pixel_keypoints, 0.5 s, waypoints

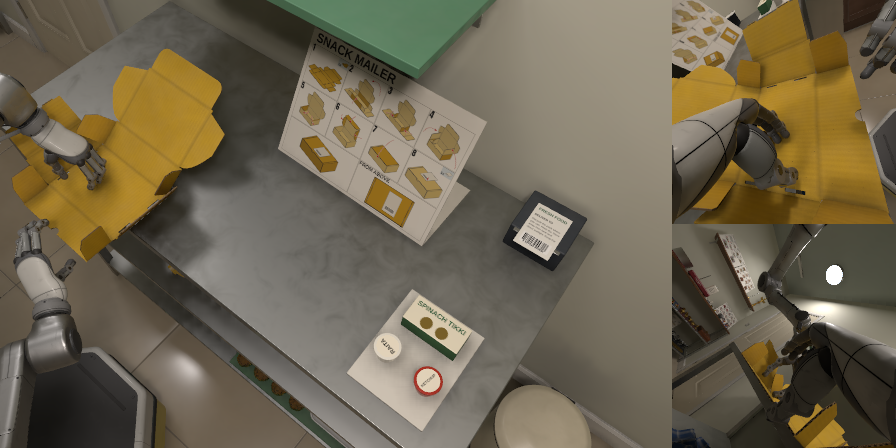R -591 49 1133, -6 -50 86, -45 -76 -47, 84, tips 10 1 134, 25 101 136, 7 101 136, -11 102 131. L -589 -103 1241, -16 55 82, -97 -22 -4, 48, tips 13 -19 134, 25 -83 135, 6 -84 135, -11 -84 131. Base. Camera 1872, 0 -53 -85

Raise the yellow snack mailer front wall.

R202569533247549531210483522t499489499i500512499m500512500r500511500 L232383507227428506261440507t500500500i500500500m501480504r500500500 B500500500
